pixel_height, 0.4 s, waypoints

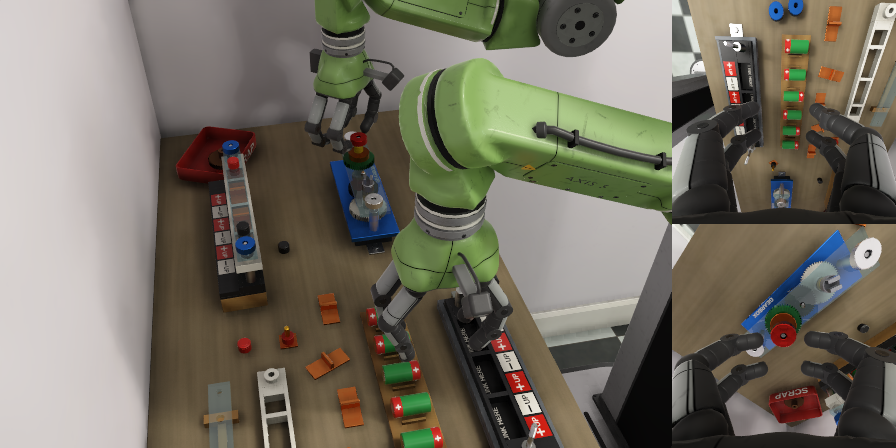R -3 575 854, 0 100 0, -50 0 -86, 40, tips 18 -28 130, 18 28 130, -18 26 130, -18 -26 130. L 86 533 441, 0 100 0, -99 0 -17, 55, tips 18 36 146, 18 -36 146, -18 -36 147, -18 36 146. Base. Camera 683, -2 66 75, 100 3 0

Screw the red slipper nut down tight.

R317108149500500500499t500500500i500499500m500500500r500500500 L436330150500500500501t500500500m500500500 B500500500
